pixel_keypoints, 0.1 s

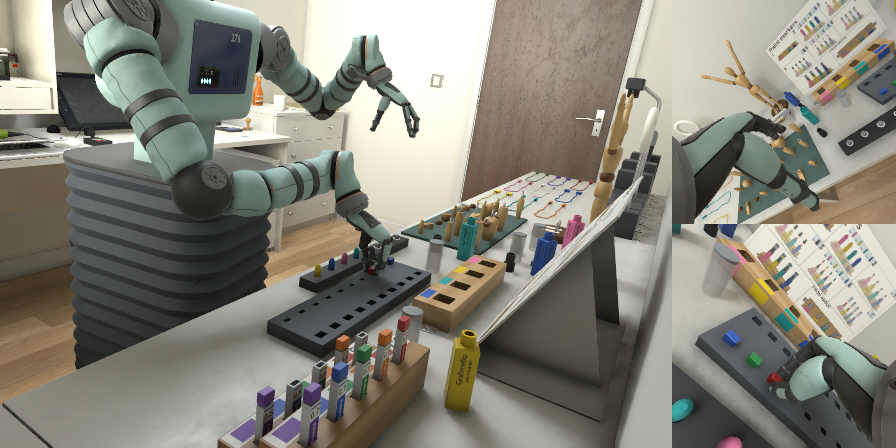R 71 86 976, -10 95 29, 82 24 -52, 0, tips 13 30 104, 13 47 106, 5 37 60. L 138 -228 1227, -10 95 29, -91 -21 36, 81, tips 13 10 103, 18 -89 104, 3 -90 105. Base. Camera 396, 10 -95 -29

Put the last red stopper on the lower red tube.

R543476500531562500540567500t501510497i502487495m500500498 L562283500t500500500m500500500 B500500500
